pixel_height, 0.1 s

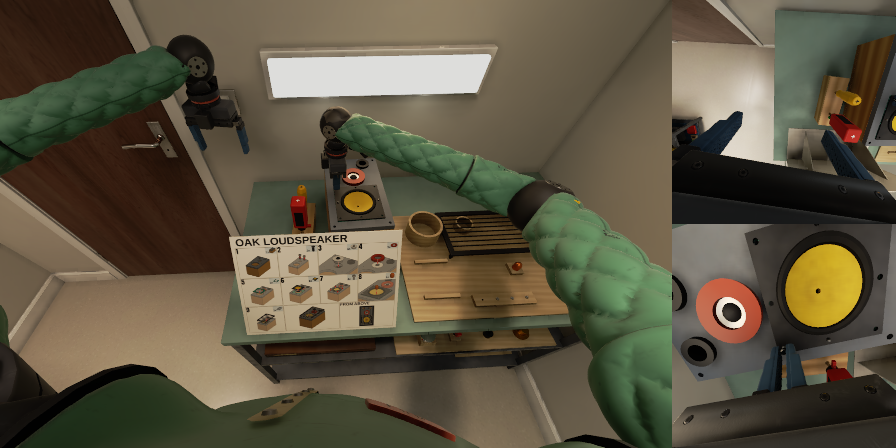R 2 583 633, 0 100 0, 9 0 -100, 8. L -300 425 608, 0 100 0, 99 0 -13, 110. Base. Camera 780, 0 78 63, 100 0 0

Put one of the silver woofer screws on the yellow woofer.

R335184193500500500492 L223146355500500500500 B500500500
